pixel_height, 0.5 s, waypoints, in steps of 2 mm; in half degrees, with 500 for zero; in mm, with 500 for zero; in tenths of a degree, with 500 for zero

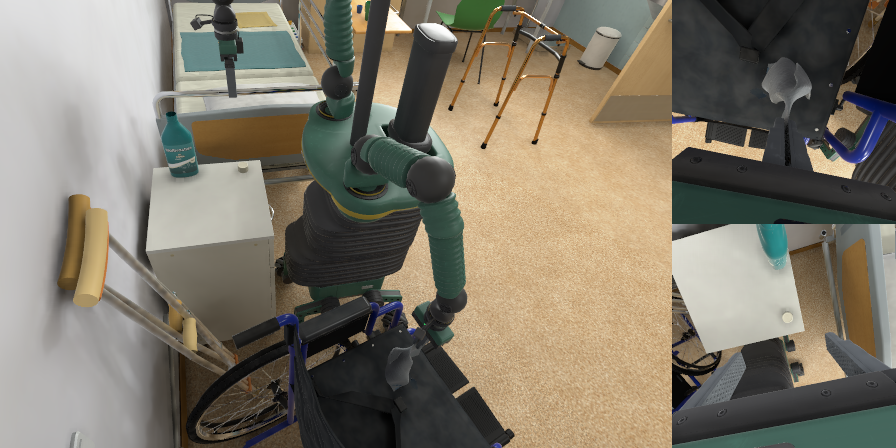R -269 625 1152, 0 100 0, -24 0 97, 110. L 340 1024 508, -3 100 5, -49 -6 87, 3. Base. Camera 1708, 7 73 68, 100 -10 0

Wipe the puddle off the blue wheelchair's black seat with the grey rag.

R230083542500500500500 L415336342508500504502 B500500500
